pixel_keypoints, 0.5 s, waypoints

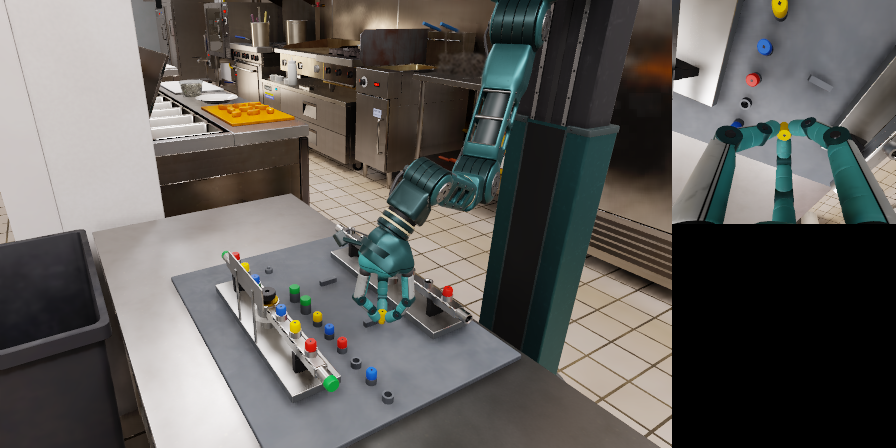R 82 155 830, -1 92 40, 89 -17 42, 11, tips 0 -14 151, 13 7 152, -11 6 152. Base. Camera 571, 0 -91 -41

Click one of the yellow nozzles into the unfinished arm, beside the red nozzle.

R586490573570579571592574569t500527482i465480470m534481470
